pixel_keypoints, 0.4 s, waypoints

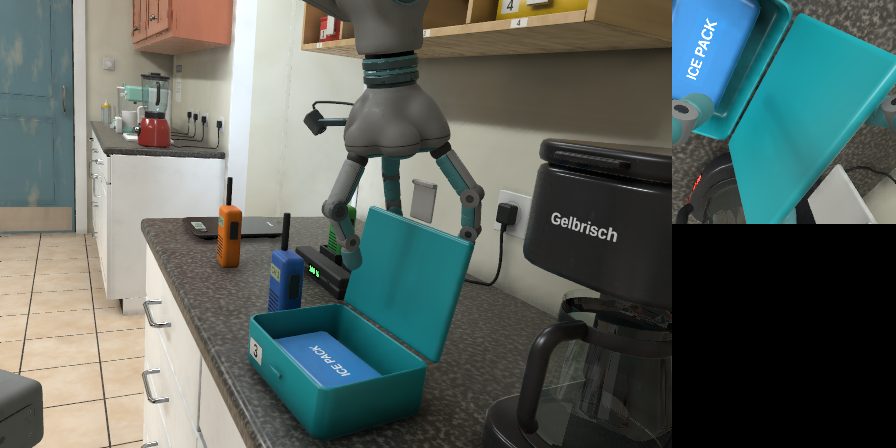R 79 17 631, 11 93 34, 85 -26 45, 120, tips 0 -70 179, 60 35 179, -60 35 179. Camera 330, 10 -97 -23

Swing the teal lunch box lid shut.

R520355449466529435566501446t500500500i500500500m500499500
